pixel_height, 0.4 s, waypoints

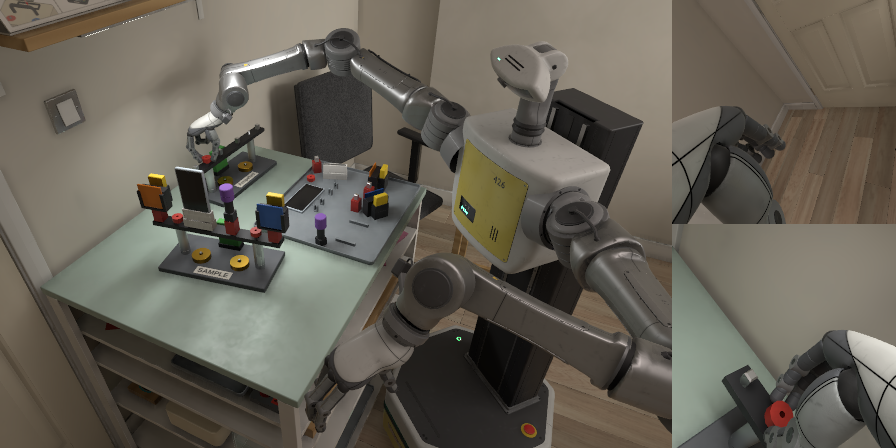R -394 731 1288, 0 100 0, -100 0 6, 23, tips 15 30 134, 25 69 136, 7 70 135, -11 43 71. L 27 639 415, 0 100 0, 93 0 38, 104, tips 9 10 133, 25 -112 135, 6 -113 135, -11 -113 131. Base. Camera 872, 0 61 79, 100 0 0

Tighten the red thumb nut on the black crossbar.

R205156139500523500481t504536485i497481493m499481491r500500495 L353393233 B500500500
